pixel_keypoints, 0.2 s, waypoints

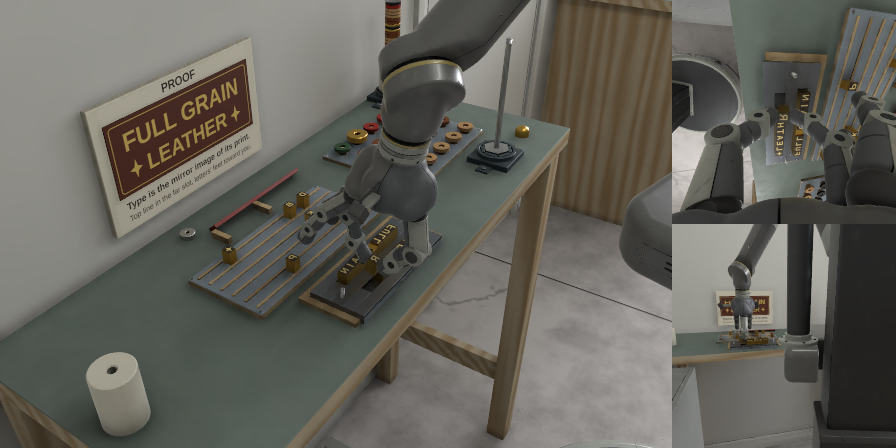R 54 43 928, -14 74 66, -80 -47 36, 11, tips 0 -19 175, 30 96 176, 0 15 178, -30 94 176. Base. Camera 631, -3 -82 -57

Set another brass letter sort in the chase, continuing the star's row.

R556447502545554504532543500t500508496i500499501m500485494r500500500
